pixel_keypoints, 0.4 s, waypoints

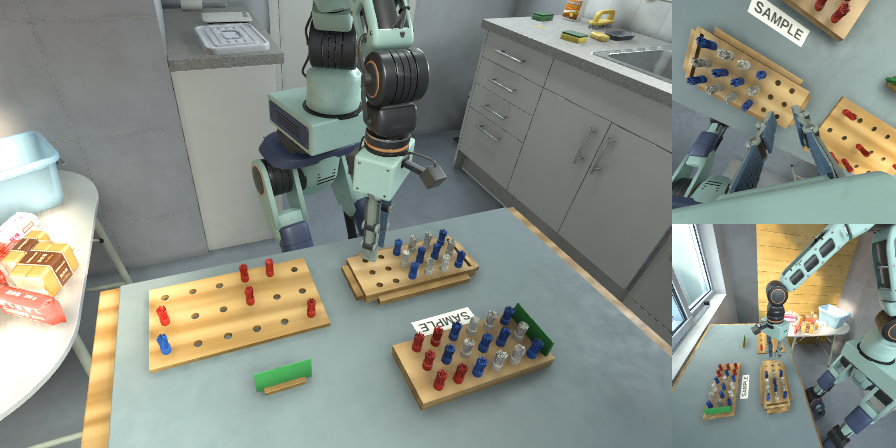R 66 31 696, -3 78 62, -44 55 -71, 30. Base. Camera 563, 4 -78 -63

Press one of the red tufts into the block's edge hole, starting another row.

R476500393484575407469607402 B500500500
